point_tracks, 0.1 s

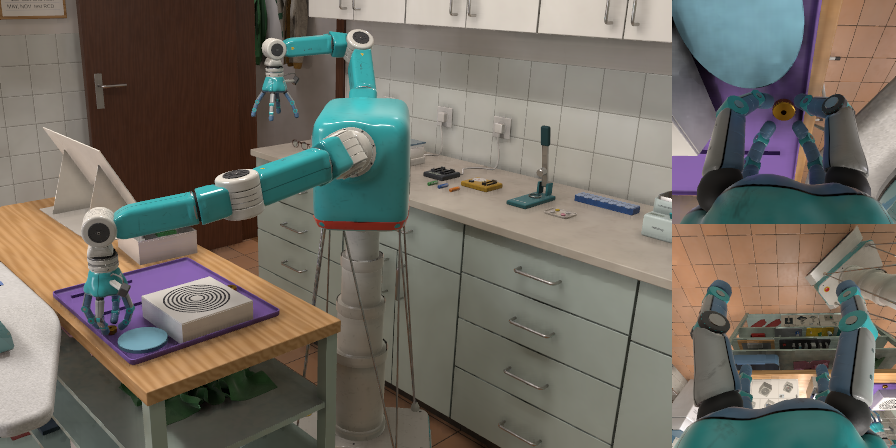R -205 -369 2403, -1 95 32, -9 32 -94, 126, tips 0 -73 123, 72 0 123, 0 72 123, -72 0 123. L -473 208 1494, -1 95 33, -6 32 -94, 34, tips 0 24 123, 24 0 123, 0 -23 123, -23 0 123. Base. Camera 710, 1 -95 -32
0: (273.5, 77.0, 2.365)
1: (277.6, 109.5, 2.472)
2: (270.3, 117.0, 2.334)
3: (0.000, -0.073, 0.123)
4: (0.072, 0.000, 0.123)
5: (0.000, 0.072, 0.123)
6: (-0.072, 0.000, 0.123)
10: (103.2, 269.6, 1.455)
11: (104.1, 328.6, 1.469)
12: (113.3, 316.9, 1.520)
13: (0.000, 0.024, 0.123)
14: (0.024, 0.000, 0.123)
15: (0.000, -0.023, 0.123)
16: (-0.023, 0.000, 0.123)
base: (0.000, 0.000, 0.000)

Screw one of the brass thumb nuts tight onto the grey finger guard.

0: (273.5, 77.0, 2.365)
1: (277.6, 109.5, 2.472)
2: (270.2, 117.0, 2.334)
10: (103.9, 270.5, 1.458)
11: (105.5, 328.5, 1.475)
12: (113.3, 318.5, 1.519)
13: (0.000, 0.019, 0.121)
14: (0.017, 0.000, 0.120)
15: (0.000, -0.017, 0.121)
16: (-0.017, 0.000, 0.121)
base: (0.000, 0.000, 0.001)
